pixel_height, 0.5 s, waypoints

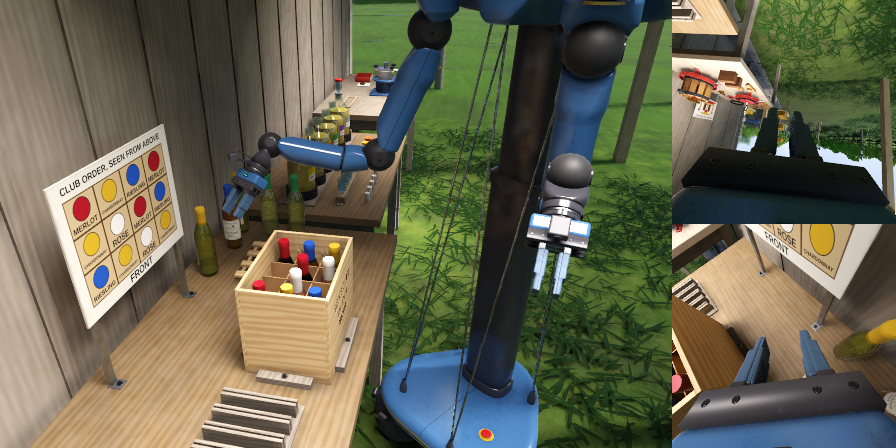R -308 638 1282, -49 71 -51, -72 1 69, 44. L 344 489 678, -34 62 -71, 91 1 -42, 20. Base. Camera 922, -1 47 88, 100 2 0

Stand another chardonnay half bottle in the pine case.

R195198275501531501500 L545287433 B500500500
